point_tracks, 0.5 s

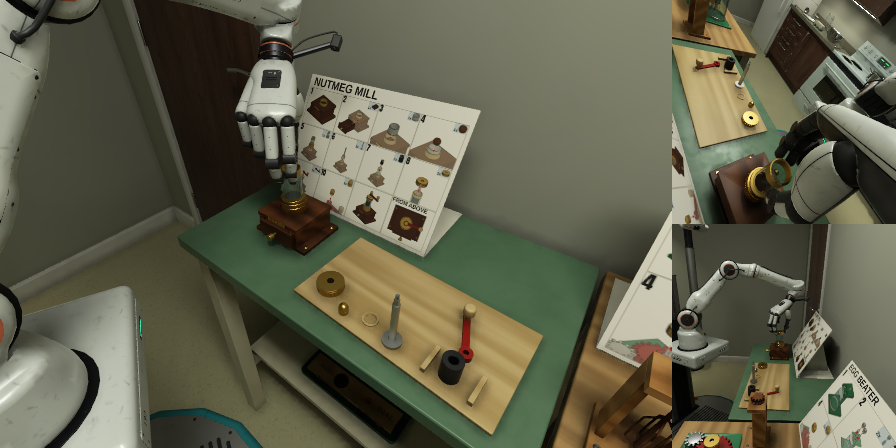R -94 -117 724, 2 79 61, -8 61 -79, 48, tips 21 32 176, 34 101 178, 9 101 178, -14 57 94, -31 56 85. Base. Camera 513, -2 -79 -61
0: (281.5, 106.0, 0.651)
1: (291.3, 157.3, 0.750)
2: (285.1, 173.4, 0.697)
3: (0.021, 0.032, 0.176)
4: (0.034, 0.101, 0.178)
5: (0.009, 0.101, 0.178)
6: (-0.014, 0.057, 0.094)
7: (-0.031, 0.056, 0.085)
base: (0.000, 0.000, 0.000)

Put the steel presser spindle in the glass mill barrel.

0: (304.9, 102.8, 0.581)
1: (309.4, 159.7, 0.681)
2: (310.2, 177.7, 0.628)
3: (0.020, 0.032, 0.176)
7: (-0.030, 0.056, 0.084)
